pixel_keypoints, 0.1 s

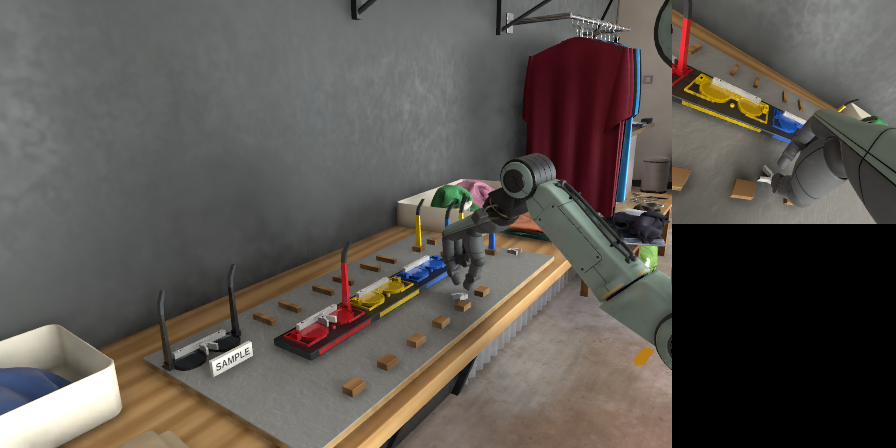R 258 113 1007, 4 96 29, -49 -24 84, 1, tips 20 42 147, 22 71 149, 8 52 88, -13 49 78. Base. Camera 436, -5 -96 -26

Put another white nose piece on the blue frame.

R627508503630596500620589506t499494502i499505502m500500502r500499502 B500500500
